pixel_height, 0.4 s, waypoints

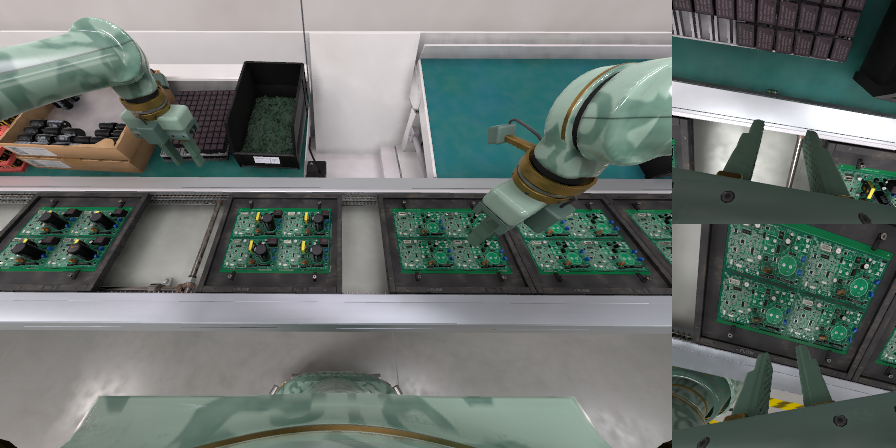R 245 322 188, -1 100 0, 88 0 47, 25. L -344 359 410, 0 100 1, 100 0 -6, 40. Base. Head 0 57. Camera 496, 0 84 54, 100 0 0

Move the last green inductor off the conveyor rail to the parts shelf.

R483233174501500500500 L187183166499524500500 B500501500 E502500
